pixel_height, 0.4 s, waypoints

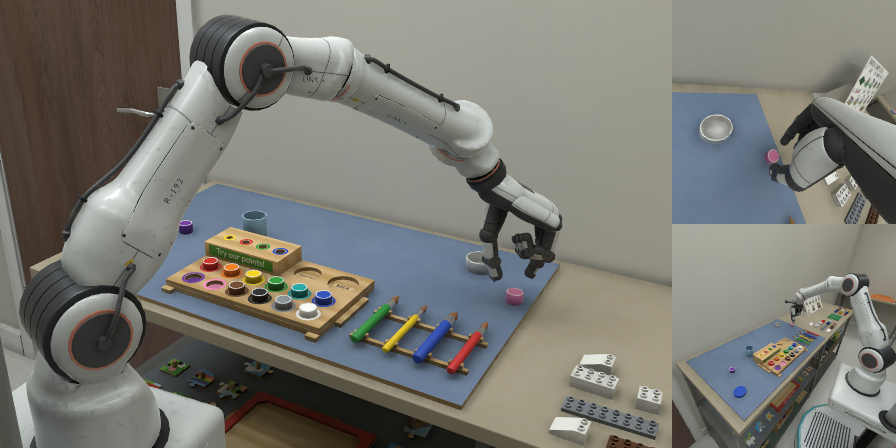R 316 602 1166, -2 100 -1, 98 2 20, 24, tips 21 35 177, 22 99 178, 9 62 105, -14 57 94, -31 55 84. Base. Camera 677, 0 41 91, 100 -1 0

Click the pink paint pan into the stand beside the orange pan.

R517274063501500498499t500499500i500499500m500500500r500500499l501500500
